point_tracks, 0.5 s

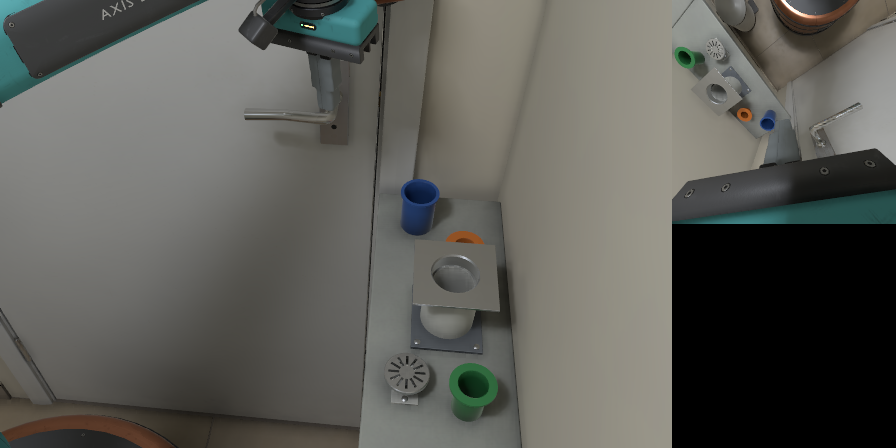R -8 -144 769, 8 65 75, -89 -30 35, 0. Camera 739, 0 -68 -74
0: (317.0, 0.1, 0.679)
1: (335.5, 97.7, 0.766)
2: (319.8, 93.6, 0.773)

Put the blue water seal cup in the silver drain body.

0: (338.6, 40.3, 0.683)
1: (368.0, 123.1, 0.775)
2: (351.6, 129.3, 0.775)
